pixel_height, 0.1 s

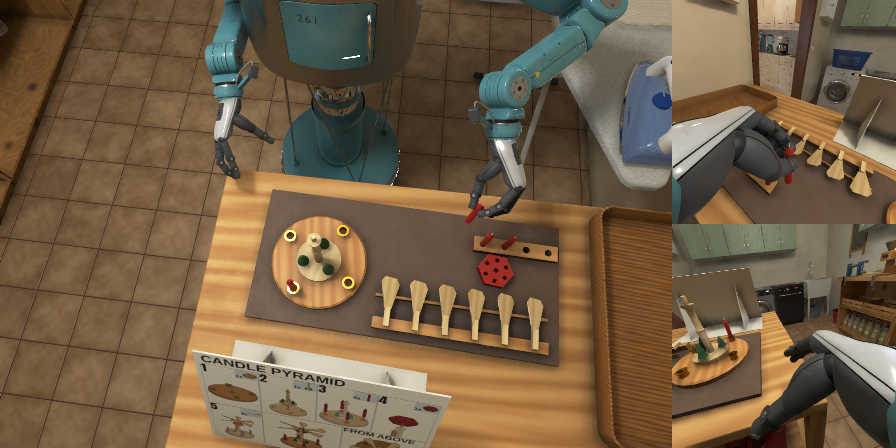R -221 949 500, 56 66 -50, -64 -4 -77, 96, tips 15 -12 123, 21 106 124, 4 106 125. L 255 841 326, -50 70 -51, -71 0 70, 7, tips 15 -36 124, 24 -57 125, 6 -58 125. Base. Camera 1034, -3 94 33, 100 3 0

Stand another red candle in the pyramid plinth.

R252156086500500500500 L446201185500501500493t501488496i499506498m500506497
